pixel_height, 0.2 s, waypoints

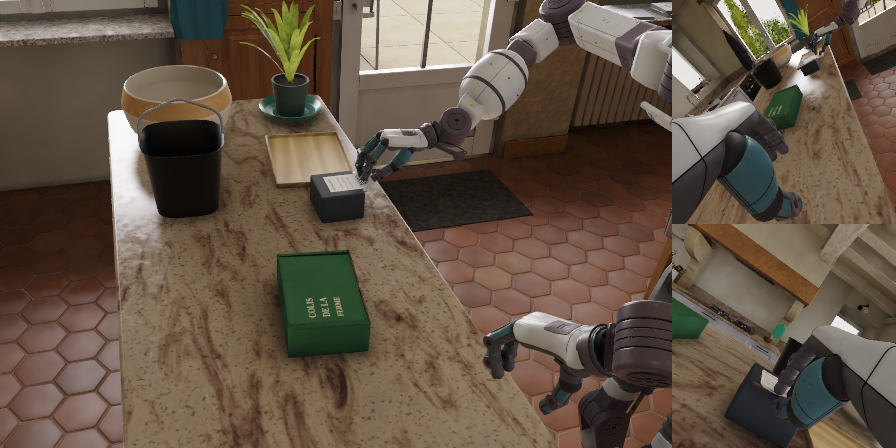R 111 847 1528, -61 77 -19, -74 -64 -22, 4, tips 22 44 153, 30 67 155, 6 69 155. L 304 740 723, -10 99 13, 62 16 -77, 60, tips 21 -18 153, 30 -98 155, 6 -98 154. Base. Camera 938, 2 55 84, 100 -3 0

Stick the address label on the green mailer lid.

R367168108500500500496t500504499i500497499m500497498 L525382199500500500501t500500500i500500500m500500500
